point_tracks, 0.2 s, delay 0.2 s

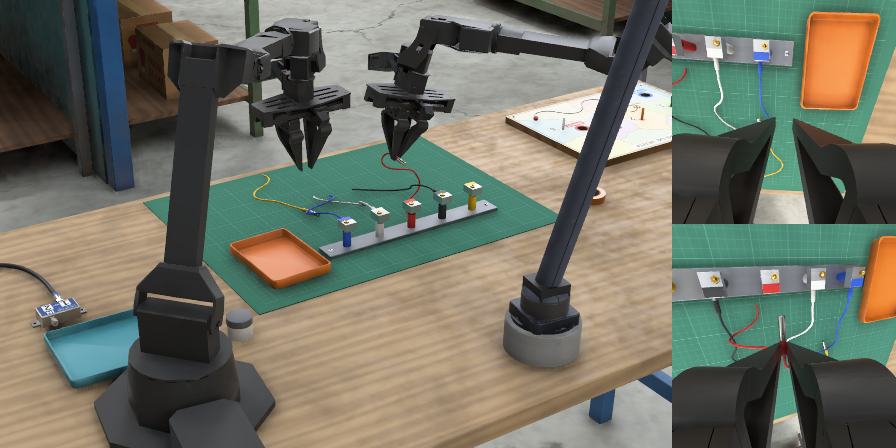R 94 -115 1780, -25 90 37, -83 0 -56, 4. L -49 -96 1708, 1 89 46, -85 25 -46, 15. Camera 818, -1 -89 -45
0: (414.9, 79.9, 1.736)
1: (400.2, 151.3, 1.787)
2: (388.0, 150.8, 1.774)
10: (301.2, 86.2, 1.653)
11: (292.9, 162.9, 1.700)
12: (313.1, 157.7, 1.716)

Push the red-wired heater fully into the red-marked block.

0: (428.7, 29.1, 1.706)
1: (398.3, 97.8, 1.760)
2: (388.6, 95.3, 1.748)
10: (301.2, 86.3, 1.653)
11: (293.0, 162.9, 1.700)
12: (313.1, 157.8, 1.716)
